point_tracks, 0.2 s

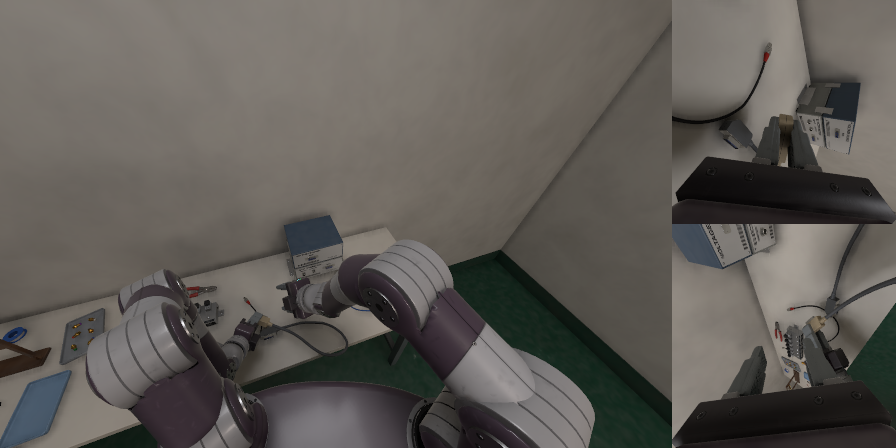R -152 216 690, -62 21 75, 27 96 -4, 52. L -271 325 792, 9 -19 98, 32 -92 -21, 17. Base. Camera 888, 0 -73 -69
0: (305.2, 296.9, 0.599)
1: (280.8, 283.8, 0.691)
2: (287.1, 307.4, 0.688)
10: (238.4, 342.8, 0.675)
11: (257.1, 313.8, 0.789)
12: (254.3, 322.8, 0.796)
base: (0.000, 0.000, 0.000)

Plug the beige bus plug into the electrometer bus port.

0: (302.8, 294.9, 0.617)
1: (280.0, 287.3, 0.711)
2: (285.8, 311.1, 0.698)
10: (238.7, 353.7, 0.676)
11: (255.6, 322.1, 0.788)
12: (253.9, 326.5, 0.794)
